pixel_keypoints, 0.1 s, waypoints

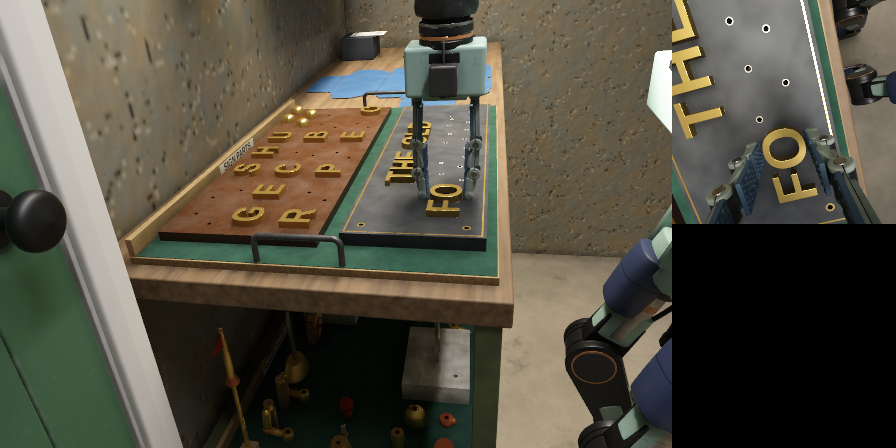R 149 -57 736, 9 89 46, 97 3 -26, 46. Base. Camera 1202, -9 -89 -46

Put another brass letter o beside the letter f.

R608304501583435501635436500 B500500500
